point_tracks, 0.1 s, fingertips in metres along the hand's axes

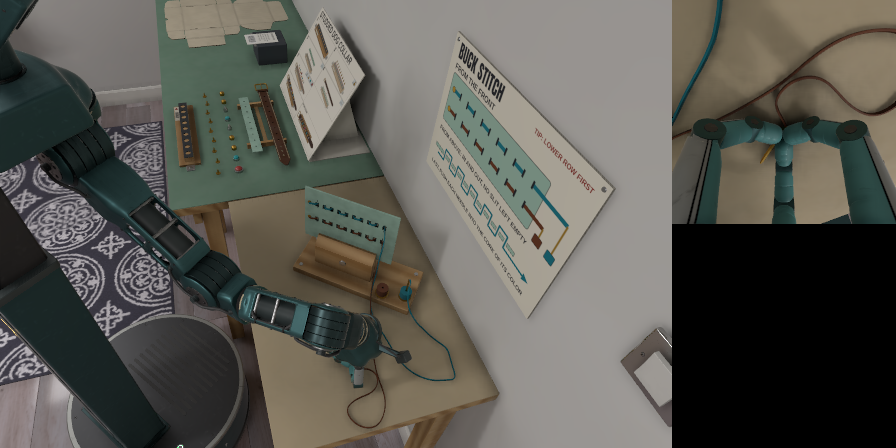R 34 290 943, -4 67 74, -81 42 -42, 2, tips 0 -11 137, 7 4 137, -7 4 137. Base. Camera 889, 4 -67 -74
0: (356.0, 336.7, 0.854)
1: (356.0, 362.7, 0.948)
2: (347.3, 368.7, 0.938)
3 thumb: (0.000, -0.011, 0.137)
4 index: (0.007, 0.004, 0.137)
5 middle: (-0.007, 0.004, 0.137)
base: (0.000, 0.000, 0.000)

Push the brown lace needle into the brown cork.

0: (356.1, 337.2, 0.856)
1: (355.6, 363.2, 0.949)
2: (347.7, 368.7, 0.940)
3 thumb: (0.000, -0.006, 0.135)
4 index: (0.004, 0.002, 0.133)
5 middle: (-0.004, 0.002, 0.133)
